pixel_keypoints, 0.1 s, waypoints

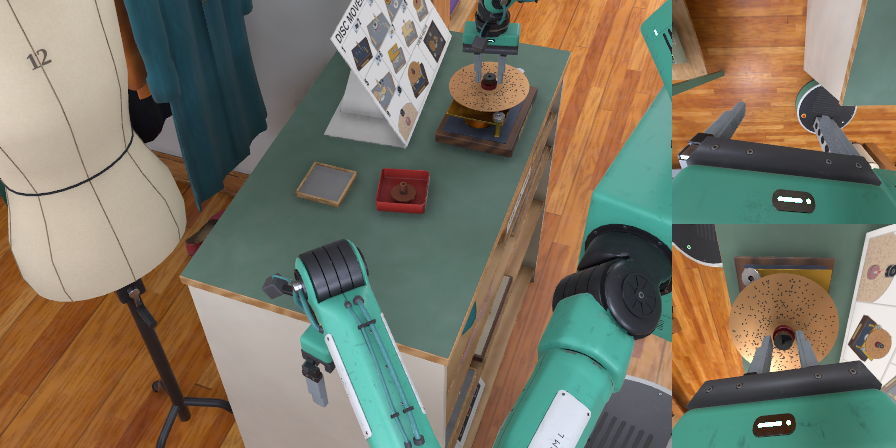R 326 -314 1735, 9 68 73, -97 -10 21, 34. L 13 201 1156, 9 67 73, 57 -64 52, 110. Base. Camera 1209, -9 -67 -73

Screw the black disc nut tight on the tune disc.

R654207501663274506639283496 L500635500533661500481761500 B500500500
